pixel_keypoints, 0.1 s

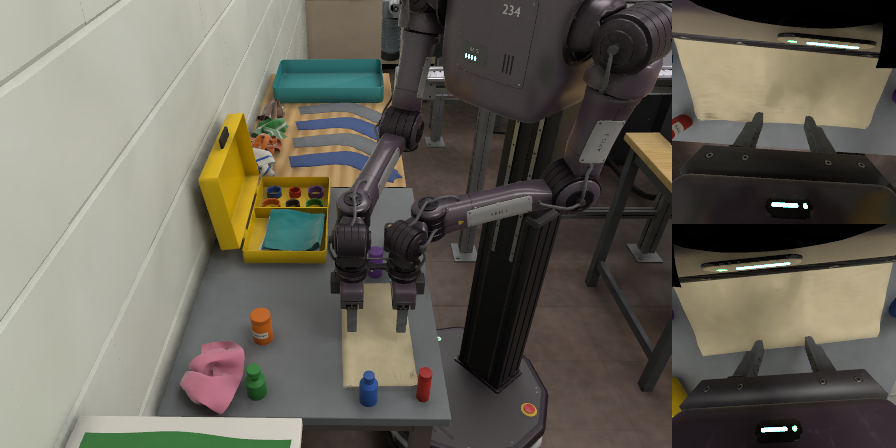R 36 201 1187, 2 81 59, -3 59 -81, 59. L 141 201 1182, 2 81 58, 3 -58 81, 59. Base. Camera 905, -2 -81 -59

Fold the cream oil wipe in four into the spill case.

R515580505 L566580507 B500500500
